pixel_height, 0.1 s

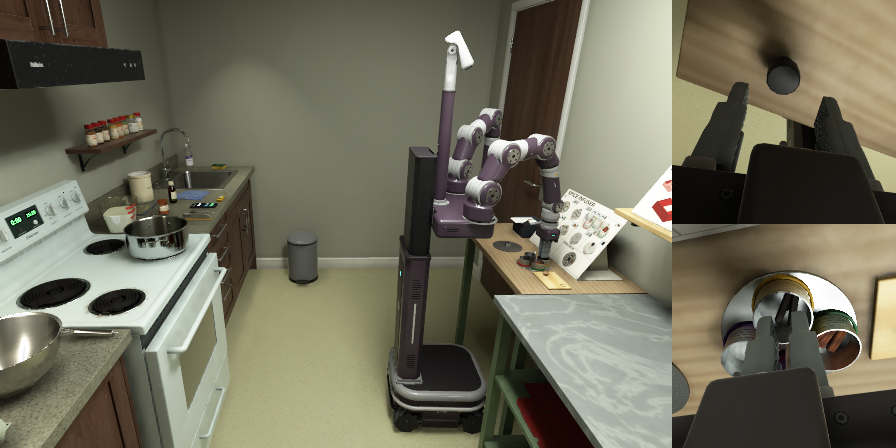R 894 757 1639, 0 100 0, 3 0 -100, 13. L 760 724 2051, 0 100 0, 25 0 -97, 54. Base. Camera 808, 0 35 94, 100 0 0

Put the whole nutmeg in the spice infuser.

R544253060500510500500 L481214084 B500500500
